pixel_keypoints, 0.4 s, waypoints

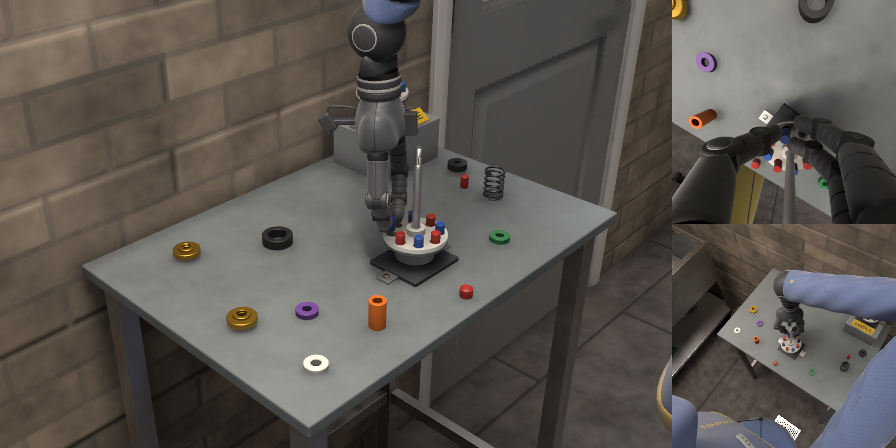R 71 -15 1231, 7 90 43, 21 -44 87, 10, tips 0 -14 175, 15 22 178, -15 15 175. Camera 686, -1 -87 -50

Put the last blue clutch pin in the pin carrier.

R544374504547496507550487500t500502499i500500500m500496498
